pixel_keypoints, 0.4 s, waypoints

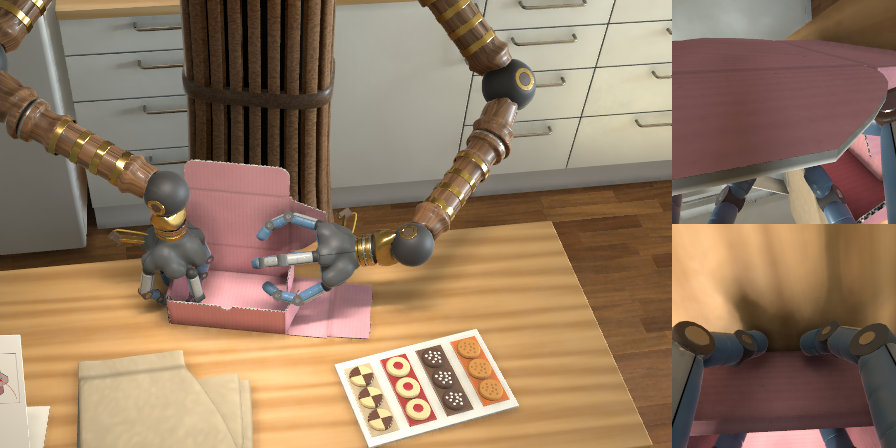R -315 130 1941, -5 66 75, 76 -46 45, 50, tips 0 -34 179, 33 0 179, -2 36 180, -37 2 180. L -130 74 1874, -97 12 23, 23 1 97, 78, tips 0 46 177, 51 0 178, 0 -51 178, -46 -4 178. Base. Camera 2365, 5 -70 -71

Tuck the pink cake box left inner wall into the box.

R332542483324594496355560491t500497500i504500500m502501500r497499499 L492549503440557504425560501t500507501i500500500m500500500r494504501 B500500500
